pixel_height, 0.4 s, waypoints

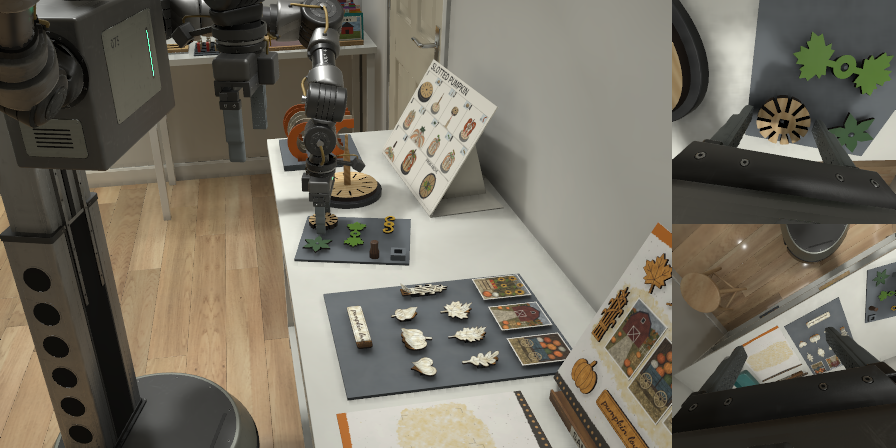R -128 341 878, 0 100 0, 15 0 99, 110. L -48 757 1402, 0 100 0, -11 0 -99, 83. Base. Camera 783, -1 48 88, 100 2 0

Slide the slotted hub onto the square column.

R248135442 L322220021500500500460 B500500500
